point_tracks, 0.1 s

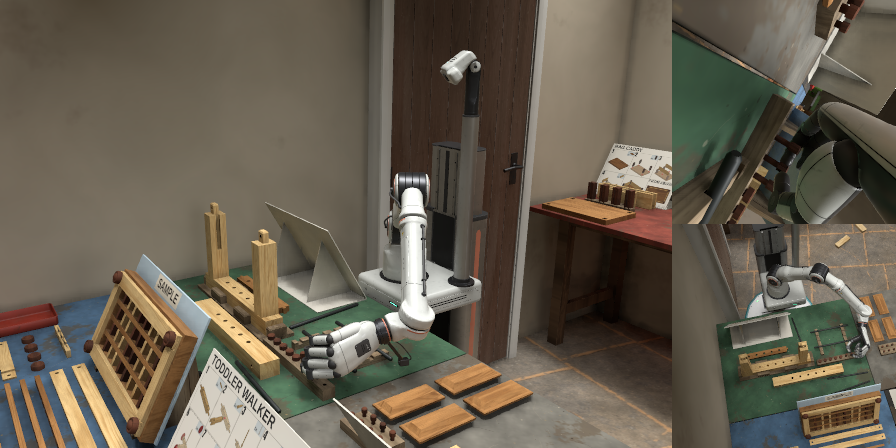R -78 336 1558, -86 11 50, -42 39 -82, 1, tips 24 49 155, 26 80 157, 9 62 105, -14 57 93, -30 56 84. Base. Camera 1595, 0 -96 -29
0: (345.4, 357.0, 1.499)
1: (305.6, 354.9, 1.567)
2: (301.6, 359.8, 1.550)
3: (0.024, 0.049, 0.155)
4: (0.026, 0.080, 0.157)
5: (0.009, 0.062, 0.105)
6: (-0.014, 0.057, 0.093)
7: (-0.030, 0.056, 0.084)
base: (0.000, 0.000, 0.000)

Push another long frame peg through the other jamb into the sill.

0: (345.5, 356.6, 1.499)
1: (305.6, 354.7, 1.566)
2: (301.8, 359.3, 1.549)
3: (0.025, 0.054, 0.152)
4: (0.027, 0.075, 0.154)
5: (0.009, 0.062, 0.100)
6: (-0.014, 0.057, 0.089)
7: (-0.029, 0.056, 0.080)
